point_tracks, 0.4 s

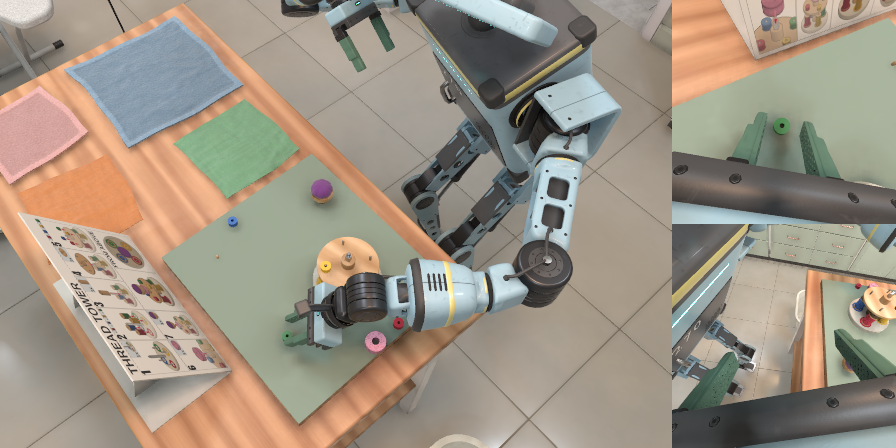R 81 -357 1289, 50 83 26, -55 54 -64, 110. L -86 208 1195, -67 38 64, -1 -86 51, 39. Base. Camera 1202, 0 -51 -86
0: (345.3, 1.5, 1.257)
1: (388.6, 43.2, 1.331)
2: (357.3, 65.2, 1.247)
10: (332.0, 311.3, 1.119)
11: (291.5, 315.0, 1.210)
12: (290.7, 343.6, 1.180)
base: (0.000, 0.000, 0.000)

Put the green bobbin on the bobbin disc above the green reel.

0: (345.2, 1.5, 1.258)
1: (388.5, 43.2, 1.331)
2: (357.3, 65.2, 1.247)
10: (328.5, 313.1, 1.128)
11: (288.6, 316.7, 1.219)
12: (287.7, 345.1, 1.189)
